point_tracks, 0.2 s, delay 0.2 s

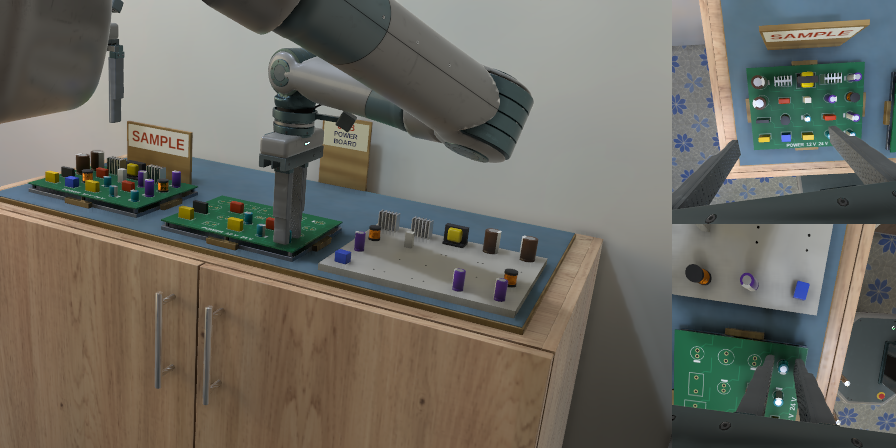R -79 14 1231, -8 95 31, -42 25 -87, 29. L -475 -213 1429, -8 95 31, 94 17 -30, 128. Base. Camera 446, 8 -95 -31
0: (291.1, 159.7, 1.194)
1: (293.6, 228.0, 1.252)
2: (279.2, 235.7, 1.210)
10: (81.1, 44.9, 1.392)
11: (116.1, 115.2, 1.407)
12: (49.9, 104.9, 1.451)
base: (0.000, 0.000, 0.000)

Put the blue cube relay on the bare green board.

0: (296.7, 138.0, 1.180)
1: (299.1, 208.2, 1.238)
2: (284.6, 215.3, 1.196)
10: (81.0, 45.0, 1.392)
11: (116.0, 115.3, 1.407)
12: (49.9, 104.9, 1.451)
